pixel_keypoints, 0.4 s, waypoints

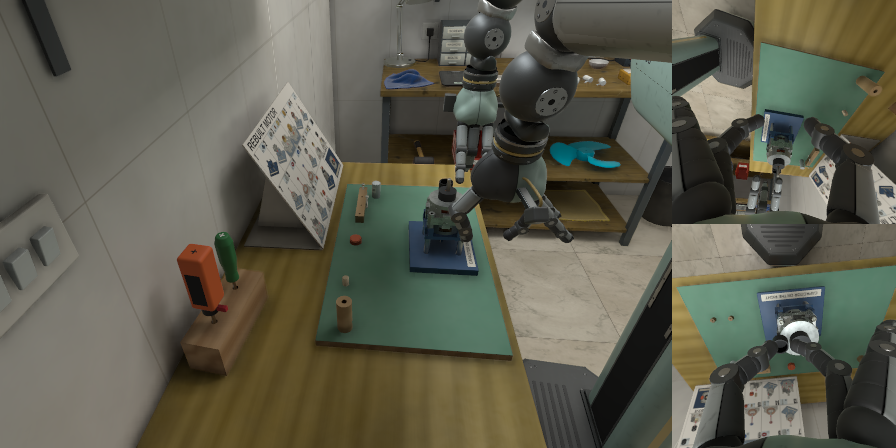R 262 -128 848, 1 84 55, -13 54 -83, 13, tips 0 -16 145, 23 100 131, 0 15 147, -23 99 132. L 228 12 625, 4 70 71, -100 3 2, 46, tips 0 33 145, 23 -102 130, 0 -31 146, -23 -102 130. Base. Camera 1459, -4 -82 -58

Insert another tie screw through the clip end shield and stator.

R571334627567405619567416617t500498500i500502498m500502500r500504496 L672415501627512501674510501t500501500i500498499m500500500r500498499 B500500500
